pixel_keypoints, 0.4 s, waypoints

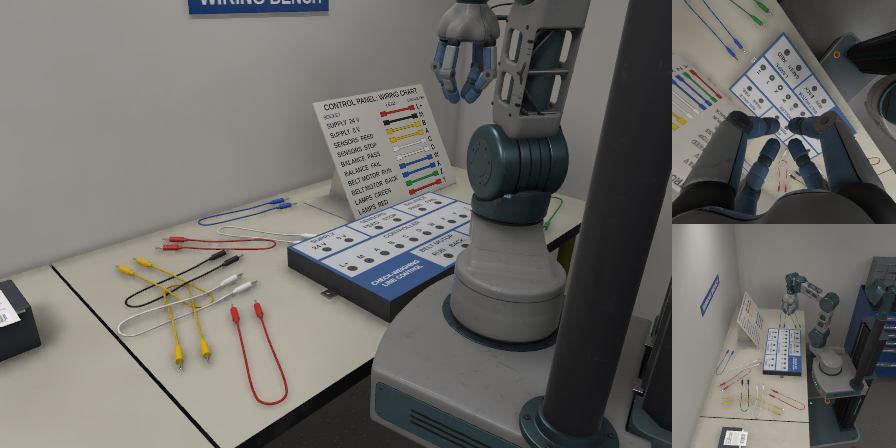R 239 -252 985, -1 89 45, -67 32 -67, 23, tips 0 -21 157, 21 0 158, 0 21 157, -21 0 157. Base. Camera 1317, 0 -91 -41

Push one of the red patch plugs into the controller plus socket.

R574240400573339419552342432t500500500i500500500m500500500r500500500 B500500500
